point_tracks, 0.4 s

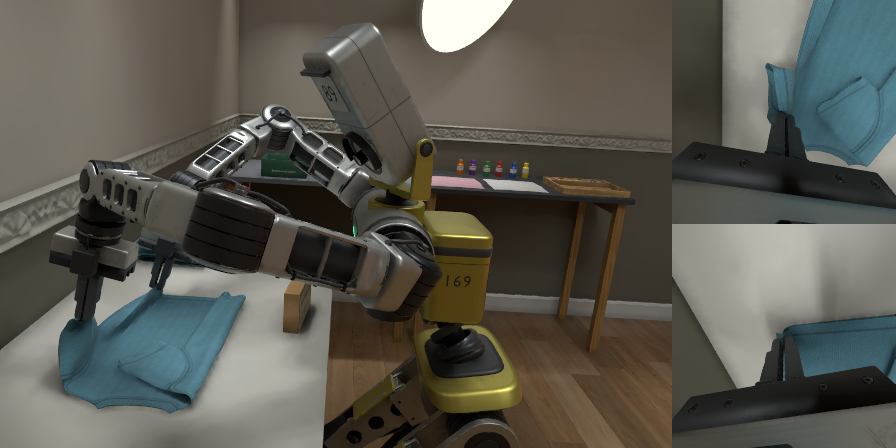R -365 120 1131, -36 90 25, 93 35 8, 5. L -386 133 851, -27 93 26, 96 27 6, 2. Base. Camera 1255, 6 -96 -27
0: (173.3, 228.8, 1.100)
1: (151.0, 279.3, 1.130)
2: (162.7, 283.4, 1.132)
10: (96.8, 237.7, 0.820)
11: (91.2, 311.1, 0.851)
12: (77.4, 307.5, 0.850)
base: (0.000, 0.000, 0.000)

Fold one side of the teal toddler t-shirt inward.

0: (185.8, 230.5, 1.101)
1: (157.4, 278.0, 1.129)
2: (169.3, 283.4, 1.132)
10: (134.7, 240.1, 0.821)
11: (121.9, 312.2, 0.852)
12: (109.2, 308.0, 0.850)
